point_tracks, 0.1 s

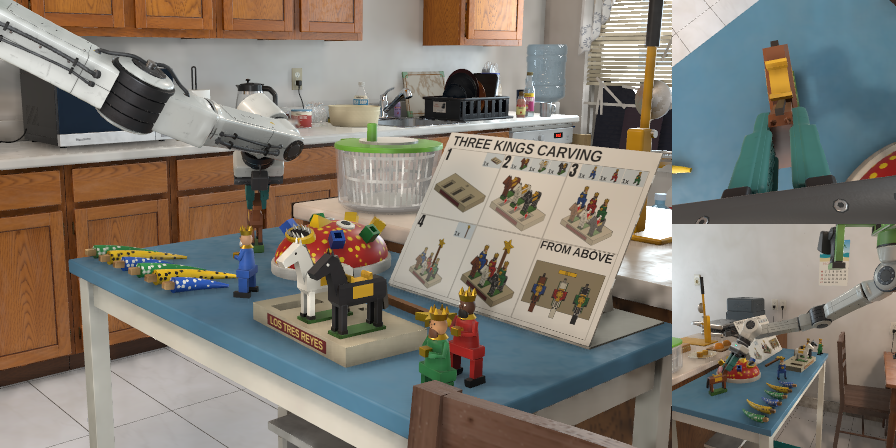R -162 -48 1703, -11 65 75, 99 -3 17, 16. Base. Camera 403, 0 -98 -20
0: (257.7, 157.8, 1.613)
1: (246.6, 199.8, 1.700)
2: (264.3, 199.3, 1.706)
base: (0.000, 0.000, 0.000)

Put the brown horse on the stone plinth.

0: (257.6, 151.3, 1.610)
1: (250.6, 193.6, 1.699)
2: (260.4, 193.3, 1.702)
